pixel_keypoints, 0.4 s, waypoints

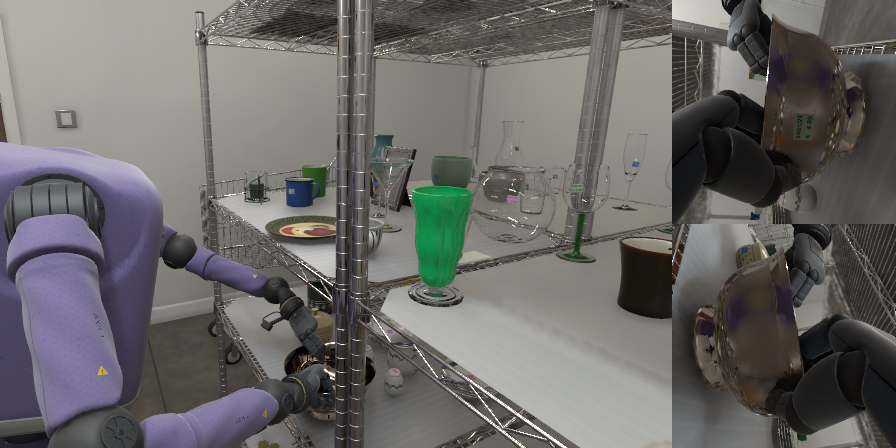R -16 353 872, 61 63 48, -3 -58 81, 0, tips 17 32 105, 26 46 106, 7 46 106. L -33 312 1046, 65 75 11, -21 3 98, 0, tips 17 -34 105, 26 -48 106, 7 -48 106. Camera 643, 1 -97 -24

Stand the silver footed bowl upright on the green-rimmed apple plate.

R407668501448718506448705506t504527486i500481488m500489494 L411600498444650503445653504t504473486i500521487m500512494
